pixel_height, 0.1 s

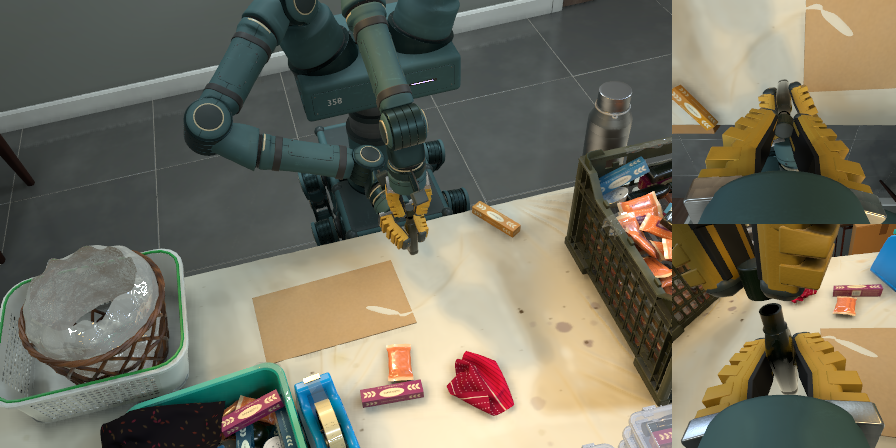R 26 1072 981, 42 25 -87, -90 0 -44, 15. L 24 991 985, 1 100 0, -100 0 -5, 12. Camera 1164, -8 72 69, 99 12 0

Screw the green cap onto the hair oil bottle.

R411236092500500500491 L408206172500500500494
